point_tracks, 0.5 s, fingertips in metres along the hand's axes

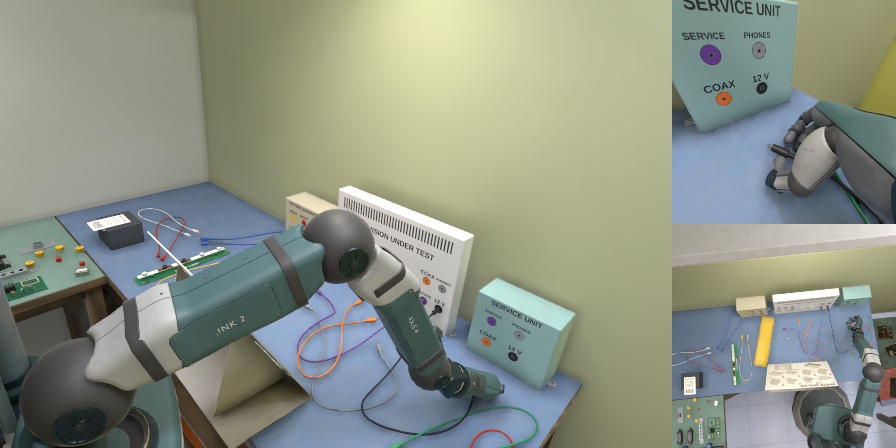R 303 360 949, 10 46 88, 97 14 -18, 12, tips 17 28 107, 17 66 107, 6 44 74. Base. Camera 720, 5 -90 -43
0: (483.5, 378.5, 0.843)
1: (464.7, 384.3, 0.952)
2: (479.8, 387.5, 0.946)
3 thumb: (0.017, 0.028, 0.107)
4 index: (0.017, 0.066, 0.107)
5 middle: (0.006, 0.044, 0.074)
base: (0.000, 0.000, 0.000)

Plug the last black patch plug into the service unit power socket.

0: (483.0, 381.2, 0.846)
1: (464.3, 386.6, 0.955)
2: (479.3, 389.7, 0.949)
3 thumb: (0.017, 0.027, 0.106)
4 index: (0.017, 0.067, 0.107)
